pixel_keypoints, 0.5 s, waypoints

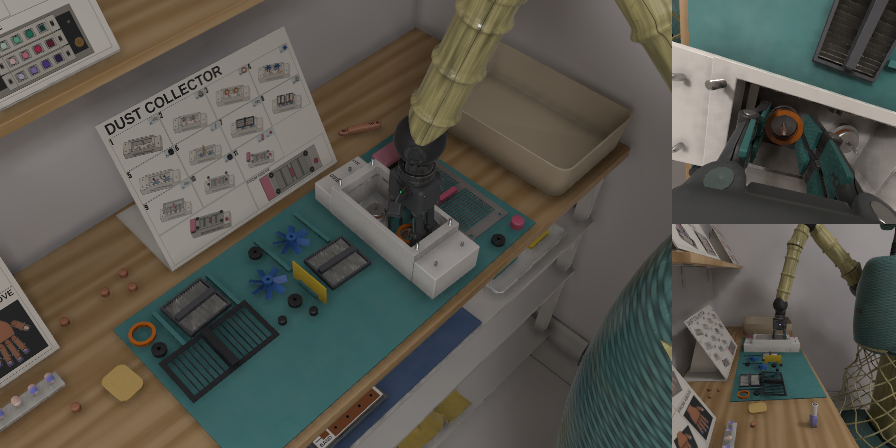R 137 11 1407, 0 65 76, -66 -57 49, 43. Base. Camera 1124, 0 -65 -76

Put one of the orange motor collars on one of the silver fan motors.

R577449507582526508561502505 B500500500
